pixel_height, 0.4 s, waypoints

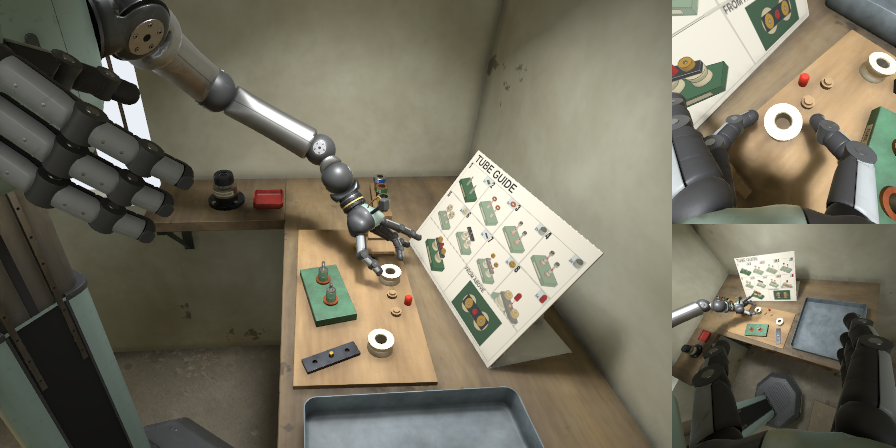R -144 124 290, 66 61 45, 44 17 -88, 126, tips 0 -75 145, 23 74 147, 0 74 147, -23 74 147. L 141 634 786, 53 64 -55, -71 -1 -70, 60, tips 0 40 145, 23 -102 129, 0 -38 147, -23 -101 131. Base. Camera 695, 1 56 83, 100 -3 0

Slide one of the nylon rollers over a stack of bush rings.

R131136572 L387270033500501499501t500500500i500501501m500500500r500498498 B500500500
